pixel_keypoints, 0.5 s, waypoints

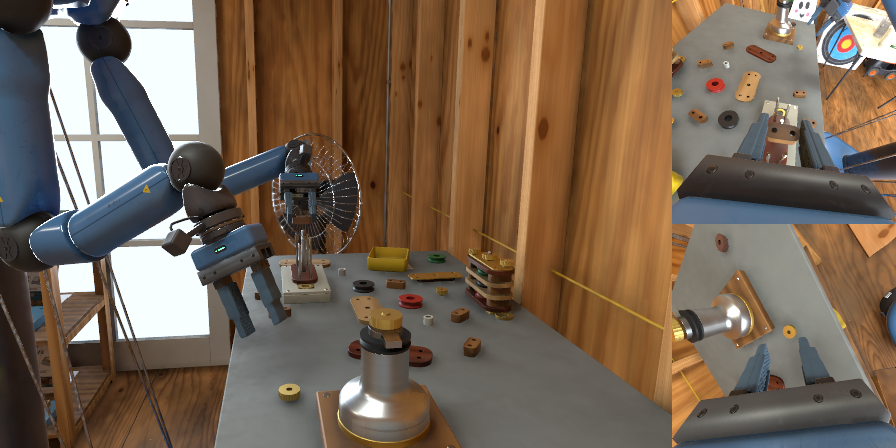R -101 129 662, 40 91 -5, -87 40 29, 42. L -79 -22 1137, 10 72 -69, -99 2 -13, 43. Base. Camera 1227, 0 -98 -20

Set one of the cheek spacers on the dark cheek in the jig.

R390520500 L463441519454491520476490519 B500500500
